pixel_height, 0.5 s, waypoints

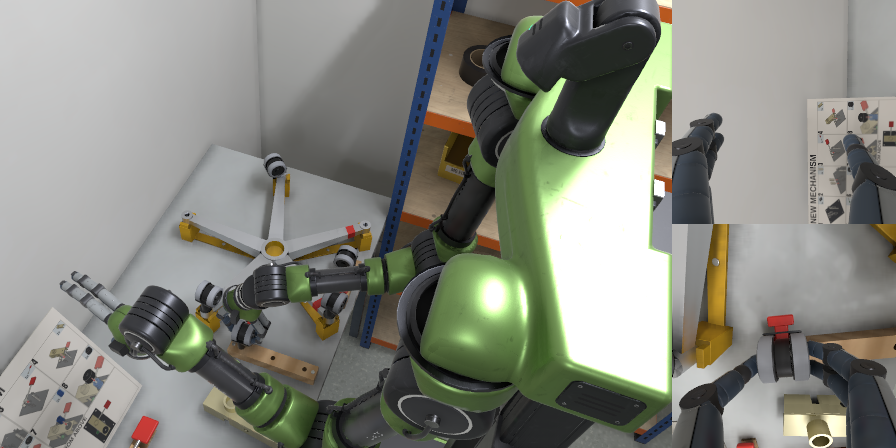R -125 1295 697, -1 100 -4, 94 0 -33, 44, tips 0 -31 145, 12 30 147, -12 31 146. L -343 941 531, -74 43 51, 35 90 -25, 126, tips 0 75 145, 12 -74 147, -12 -74 147. Base. Camera 1371, 6 78 62, 100 -7 0

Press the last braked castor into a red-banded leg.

R243330075500500500482t500535485i500470490m500470490 L096312430499500499500 B500500500
